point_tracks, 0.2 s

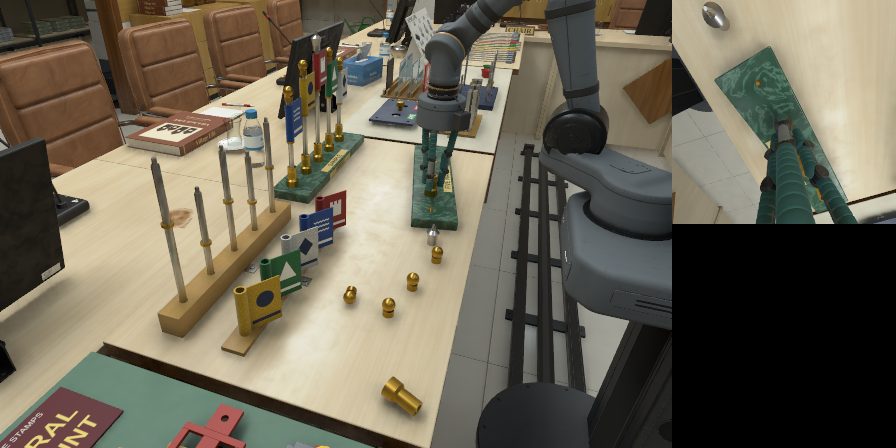R 224 -100 1089, 0 85 52, -100 4 -8, 27. Base. Camera 535, 0 -86 -52
0: (437.0, 131.0, 1.027)
1: (440.7, 179.8, 1.091)
2: (421.1, 180.6, 1.088)
base: (0.000, 0.000, 0.000)

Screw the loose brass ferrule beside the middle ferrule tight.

0: (437.0, 131.0, 1.027)
1: (437.7, 180.0, 1.090)
2: (424.3, 180.3, 1.089)
